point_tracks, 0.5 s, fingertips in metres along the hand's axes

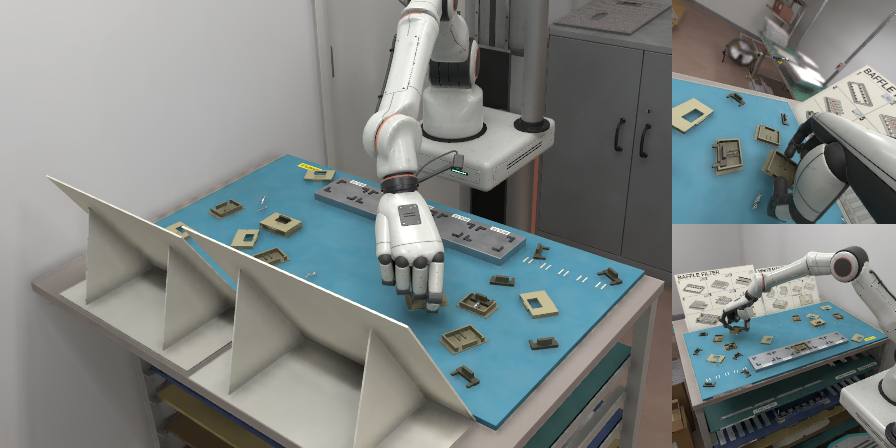R 155 135 1472, 8 88 46, 11 45 -88, 21, tips 24 37 155, 24 97 156, 9 63 90, -14 59 80, -31 59 72. Base. Camera 904, -7 -87 -50
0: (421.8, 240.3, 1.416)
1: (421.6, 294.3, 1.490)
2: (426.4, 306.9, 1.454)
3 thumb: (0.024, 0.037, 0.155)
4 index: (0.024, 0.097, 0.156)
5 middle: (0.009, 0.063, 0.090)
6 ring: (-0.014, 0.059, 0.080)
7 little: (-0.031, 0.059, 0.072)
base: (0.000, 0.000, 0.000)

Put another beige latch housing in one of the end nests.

0: (444.0, 214.2, 1.478)
1: (445.0, 269.1, 1.545)
2: (444.2, 276.7, 1.522)
3 thumb: (0.024, 0.042, 0.153)
4 index: (0.025, 0.092, 0.155)
6 ring: (-0.015, 0.061, 0.079)
7 little: (-0.030, 0.059, 0.072)
